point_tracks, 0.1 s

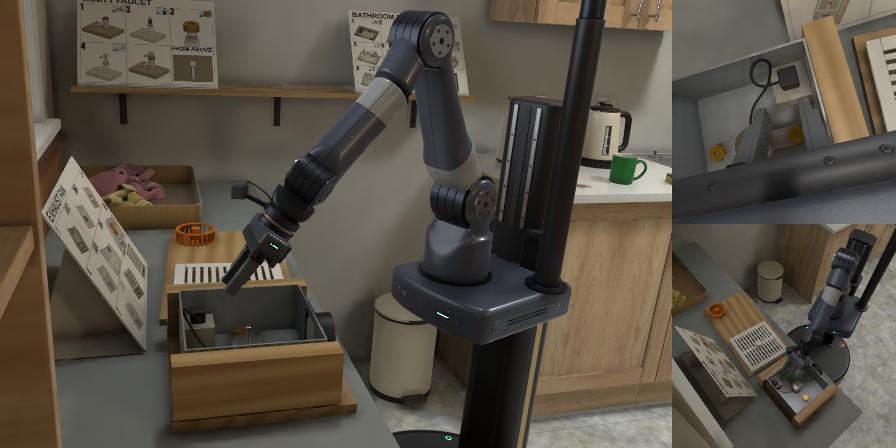R -181 102 1126, -61 78 10, -27 -32 91, 31. Base. Camera 593, 6 -95 -31
0: (272.2, 227.5, 1.115)
1: (232.1, 287.9, 1.103)
2: (228.5, 276.0, 1.149)
base: (0.000, 0.000, 0.000)

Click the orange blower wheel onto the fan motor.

0: (272.4, 225.2, 1.114)
1: (231.7, 285.3, 1.102)
2: (228.2, 273.5, 1.148)
